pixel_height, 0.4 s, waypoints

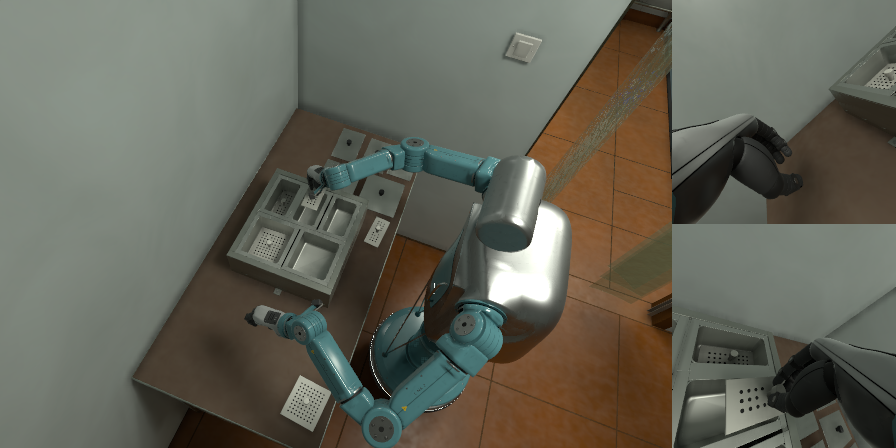R 15 1225 873, -2 100 2, -45 -2 89, 10, tips 15 32 125, 22 57 125, 4 57 126. L -120 1219 390, -20 98 7, 92 21 -34, 28, tips 15 -25 125, 21 -68 125, 4 -68 125. Base. Camera 1426, 6 86 51, 100 -7 0

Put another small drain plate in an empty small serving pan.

R310197176500500500490t501509497i499492497m500497498 L263322207500500500501t500500499i500500500m500500500 B500500500
